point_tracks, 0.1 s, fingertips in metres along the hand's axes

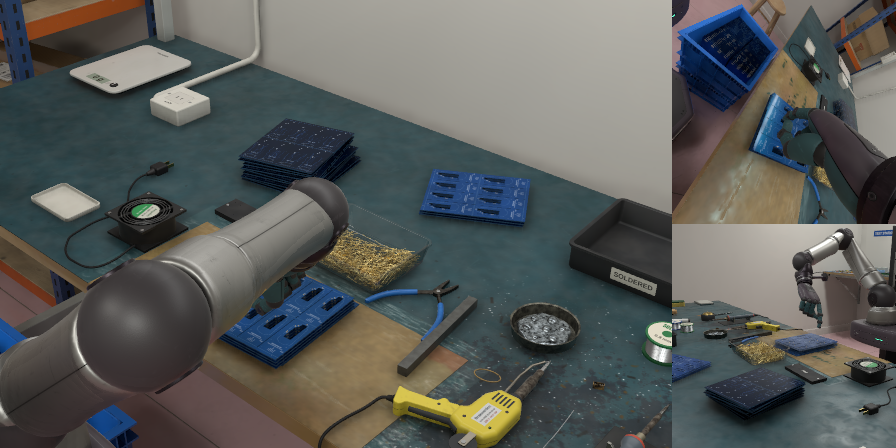R -68 119 1225, 20 78 59, -67 -33 67, 0, tips 33 78 94, 28 110 121, 5 40 64, -10 37 59, -22 38 54. Base. Camera 821, -1 -85 -53
0: (258.5, 244.2, 1.154)
1: (286.9, 318.8, 1.218)
2: (277.2, 312.7, 1.231)
3 thumb: (0.033, 0.078, 0.094)
4 index: (0.028, 0.110, 0.121)
5 middle: (0.005, 0.040, 0.064)
6 ring: (-0.010, 0.037, 0.059)
7 little: (-0.022, 0.038, 0.054)
base: (0.000, 0.000, 0.000)

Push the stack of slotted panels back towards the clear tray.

0: (281.0, 210.6, 1.191)
1: (308.3, 290.2, 1.243)
2: (300.5, 284.6, 1.259)
3 thumb: (0.033, 0.079, 0.095)
4 index: (0.029, 0.110, 0.121)
5 middle: (0.005, 0.041, 0.064)
